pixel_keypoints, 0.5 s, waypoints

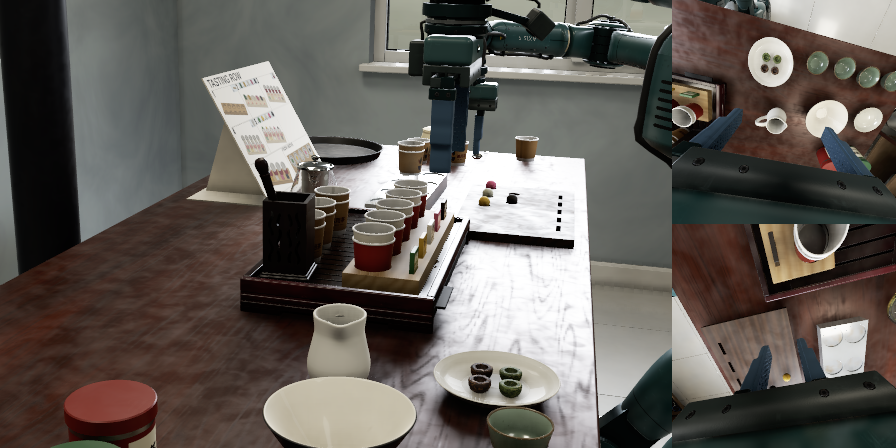R 240 -146 1640, -2 96 28, -97 -9 24, 36. L 120 -79 925, -2 96 27, -26 26 -93, 110. Base. Camera 476, 2 -96 -27

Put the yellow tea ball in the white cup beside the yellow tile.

R646296568656387567628384567 L618216500 B500500500
